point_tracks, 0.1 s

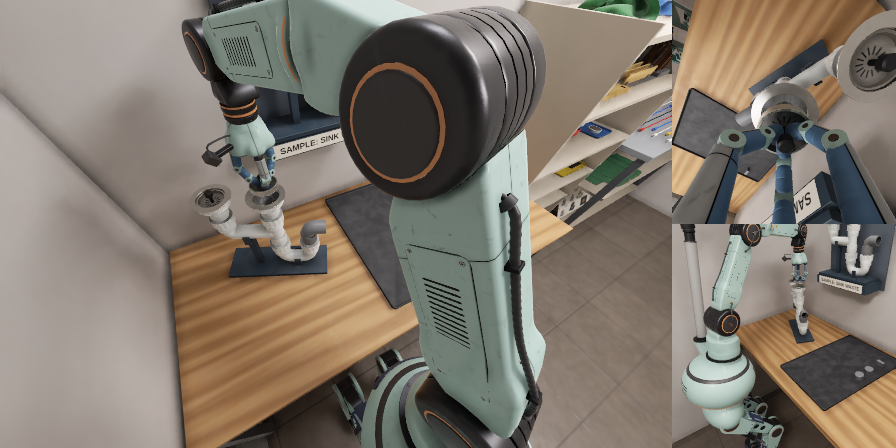R -167 -98 538, 1 64 77, -51 -66 55, 3, tips 0 -9 145, 9 5 145, -8 5 145. Base. Camera 708, 0 -63 -78
0: (246.1, 130.8, 0.446)
1: (263.6, 183.0, 0.532)
2: (260.2, 177.3, 0.545)
3: (0.000, -0.009, 0.145)
4: (0.009, 0.005, 0.145)
5: (-0.008, 0.005, 0.145)
base: (0.000, 0.000, 0.000)

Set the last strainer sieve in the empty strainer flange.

0: (244.9, 135.1, 0.442)
1: (263.7, 184.1, 0.535)
2: (260.6, 178.8, 0.545)
3: (0.000, -0.003, 0.141)
4: (0.000, 0.000, 0.139)
5: (0.002, 0.000, 0.139)
